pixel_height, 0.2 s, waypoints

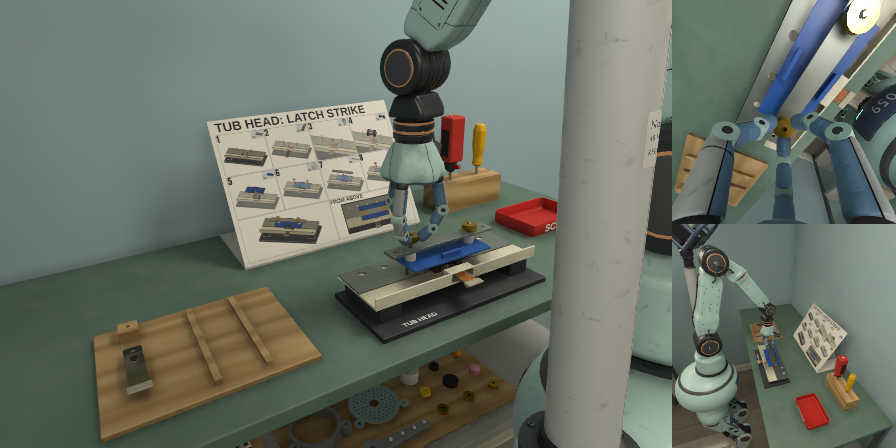R 106 301 669, 0 100 0, 48 0 -88, 19, tips 0 -17 146, 15 8 147, -15 9 146. Base. Camera 422, -2 39 92, 100 4 0

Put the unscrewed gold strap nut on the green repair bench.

R410228127500500500486t500512495i482490489m515493492
